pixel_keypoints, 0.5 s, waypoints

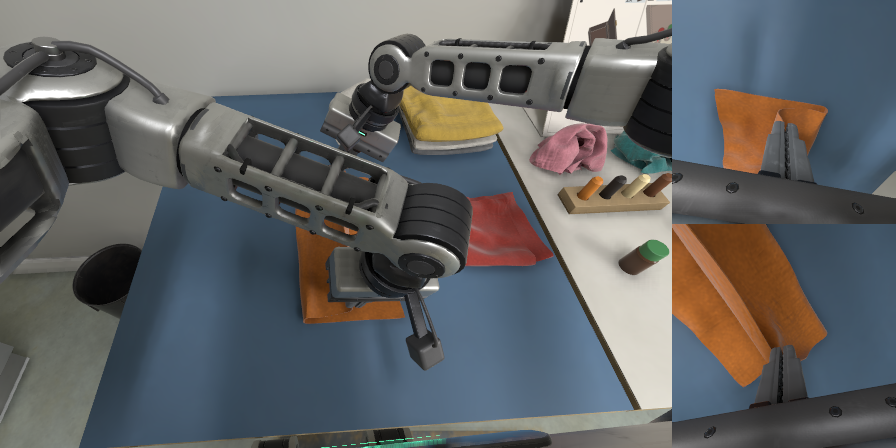R 3 -99 584, -37 51 78, -90 -40 -17, 2. L 26 100 443, -23 45 86, -97 -4 -24, 2. Base. Head -5 55. Camera 545, 0 -57 -82

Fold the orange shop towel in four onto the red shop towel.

R553357555523431542515425542 L588577579534617551550618557 B500500500
